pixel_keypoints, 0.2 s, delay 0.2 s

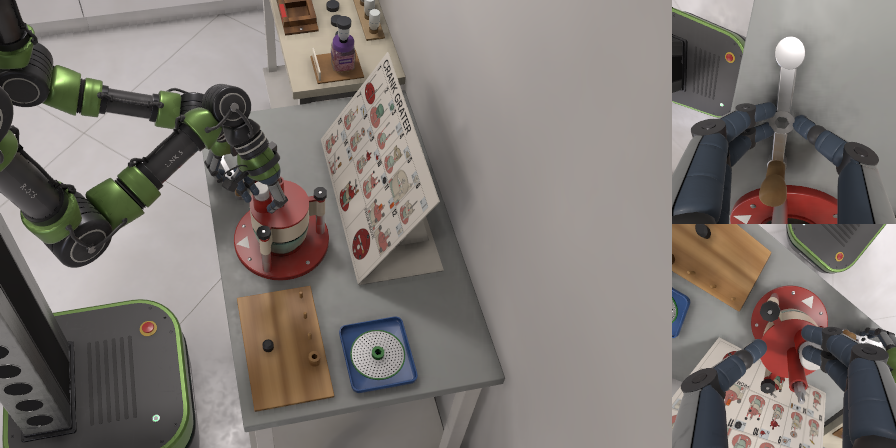R -148 -48 1677, -3 57 82, -78 -52 34, 35, tips 0 -26 145, 12 26 146, -12 26 146. L -248 -121 1985, -6 60 80, 89 -34 32, 17, tips 0 17 144, 12 -16 145, -12 -17 146. Base. Camera 1570, 2 -58 -82

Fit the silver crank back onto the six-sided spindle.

R426497484441558488414542483t500500500i500500500m500500500 L392370500398420499390424501t500489496i500509497m500510497 B500500500
